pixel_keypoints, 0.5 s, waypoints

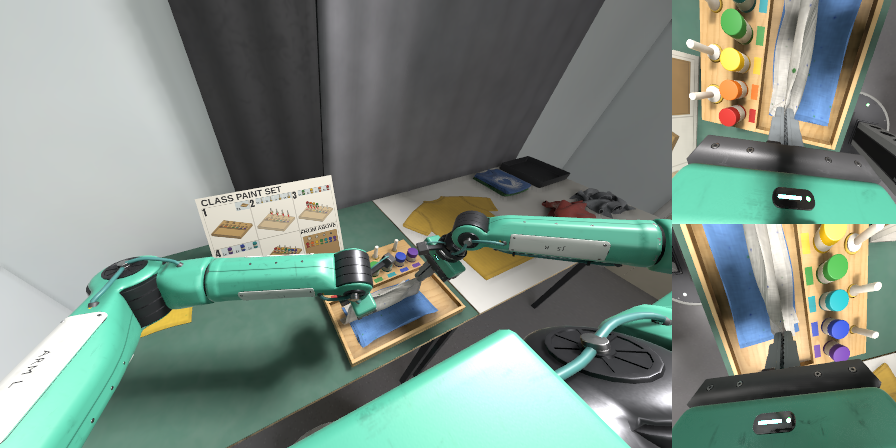R 247 151 652, -27 66 71, -38 -74 55, 2. L 59 204 590, 14 54 83, 39 74 -55, 2. Base. Camera 643, 0 -75 -66

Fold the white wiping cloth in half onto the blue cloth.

R616568481589597499586590490 L526626479526636500525629490 B500500500
